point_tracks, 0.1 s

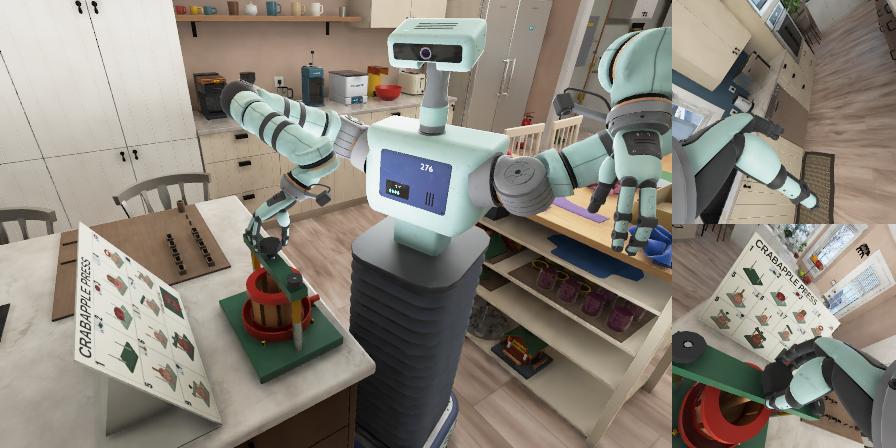R -133 40 760, -2 87 49, -97 9 -21, 42, tips 8 16 106, 23 70 107, 2 71 108. L 342 0 456, -1 87 49, 26 -47 84, 81, tips 13 10 103, 18 -89 104, 3 -90 105. Base. Camera 644, 1 -87 -49
0: (267.5, 189.6, 0.702)
1: (286.3, 240.7, 0.767)
2: (256.3, 243.8, 0.753)
3: (0.008, 0.016, 0.106)
4: (0.023, 0.070, 0.107)
5: (0.002, 0.071, 0.108)
10: (648.2, 127.4, 0.397)
11: (593.1, 205.4, 0.498)
12: (623.4, 243.8, 0.414)
13: (0.013, 0.010, 0.103)
14: (0.018, -0.089, 0.104)
15: (0.003, -0.090, 0.105)
base: (0.000, 0.000, 0.000)

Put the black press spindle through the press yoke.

0: (266.9, 191.0, 0.700)
1: (281.5, 245.0, 0.755)
2: (260.2, 241.8, 0.763)
3: (0.011, 0.035, 0.103)
4: (0.021, 0.062, 0.107)
5: (0.003, 0.061, 0.107)
10: (648.2, 127.5, 0.396)
11: (592.9, 205.6, 0.498)
12: (623.2, 244.0, 0.413)
base: (0.000, 0.000, 0.001)
